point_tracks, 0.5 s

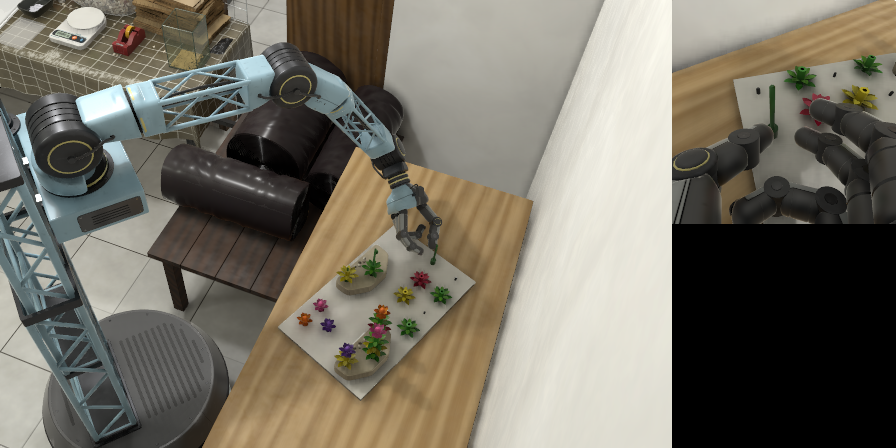R 245 57 1951, 36 93 -7, -89 32 -32, 20, tips 0 -23 176, 30 32 178, 0 21 178, -30 -25 119. Base. Camera 2470, 4 -62 -79
0: (407.3, 203.6, 1.960)
1: (429.4, 241.3, 1.958)
2: (417.1, 246.2, 1.945)
3: (0.000, -0.023, 0.176)
4: (0.030, 0.032, 0.178)
5: (0.000, 0.021, 0.178)
6: (-0.030, -0.025, 0.119)
base: (0.000, 0.000, 0.000)

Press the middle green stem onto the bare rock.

0: (410.5, 204.9, 1.963)
1: (433.7, 241.9, 1.962)
2: (421.6, 247.1, 1.949)
4: (0.030, 0.033, 0.179)
6: (-0.030, -0.025, 0.120)
